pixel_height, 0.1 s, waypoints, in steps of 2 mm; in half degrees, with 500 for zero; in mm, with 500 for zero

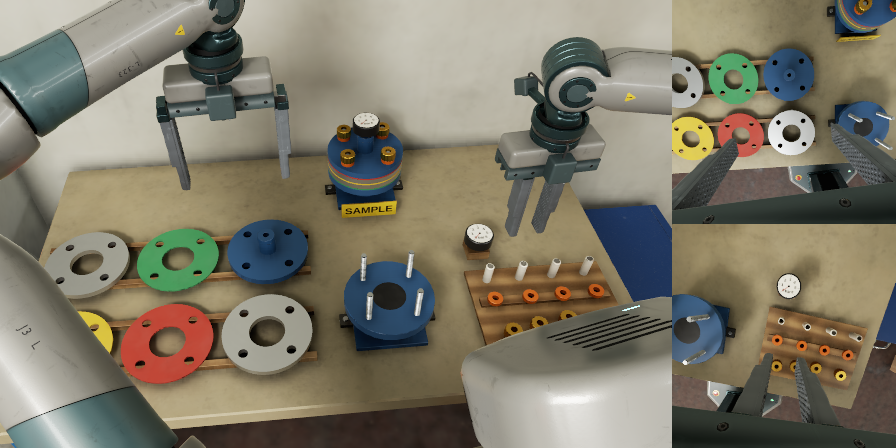R 284 642 604, 0 100 -1, 99 0 16, 31. L -147 541 612, 0 100 0, 99 0 17, 128. Camera 1688, -1 73 69, 100 1 0

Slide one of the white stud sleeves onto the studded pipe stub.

R493256462501499500500 L234172574
